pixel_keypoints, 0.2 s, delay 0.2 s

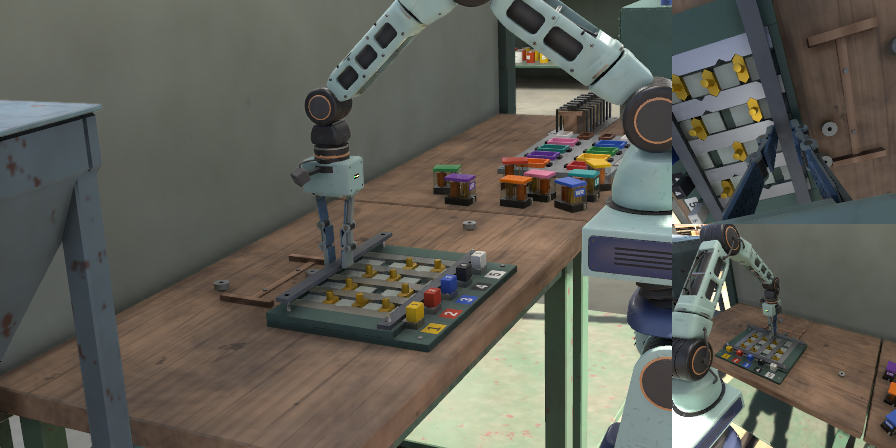R 4 56 1886, 6 96 29, -87 -9 49, 23. Base. Camera 1539, -6 -96 -28

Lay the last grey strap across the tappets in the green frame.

R498457501506552504497550498
